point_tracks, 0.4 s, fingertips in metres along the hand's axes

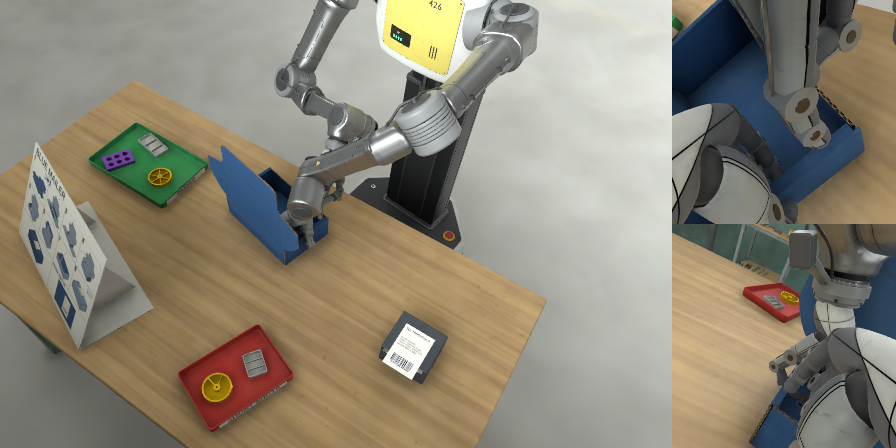R -15 -49 1471, 5 77 64, -58 54 -60, 51, tips 11 5 134, 16 97 135, 7 47 80, -11 44 72. L -83 50 1469, 20 78 60, 61 38 -70, 2, tips 18 -38 121, 19 -61 122, 7 -49 68, -12 -47 60. Base. Camera 2052, 4 -59 -81
0: (326.7, 167.6, 1.394)
1: (337.0, 197.8, 1.492)
2: (321.4, 211.7, 1.449)
3 thumb: (0.011, 0.005, 0.134)
4 index: (0.016, 0.097, 0.135)
5 middle: (0.007, 0.047, 0.080)
6 ring: (-0.011, 0.044, 0.072)
10: (293.2, 206.3, 1.397)
11: (306.3, 243.4, 1.462)
12: (301.8, 240.1, 1.477)
13 thumb: (0.018, -0.038, 0.121)
14 index: (0.019, -0.061, 0.122)
15 middle: (0.007, -0.049, 0.068)
16 ring: (-0.012, -0.047, 0.060)
base: (0.000, 0.000, 0.000)

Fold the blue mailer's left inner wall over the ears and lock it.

0: (326.3, 173.5, 1.412)
1: (336.5, 202.9, 1.511)
2: (321.2, 216.7, 1.468)
3 thumb: (0.011, 0.004, 0.134)
5 middle: (0.007, 0.047, 0.079)
6 ring: (-0.011, 0.043, 0.072)
10: (293.3, 207.2, 1.401)
11: (306.2, 244.0, 1.466)
12: (302.0, 241.0, 1.480)
13 thumb: (0.020, -0.052, 0.116)
14 index: (0.020, -0.055, 0.120)
15 middle: (0.007, -0.048, 0.068)
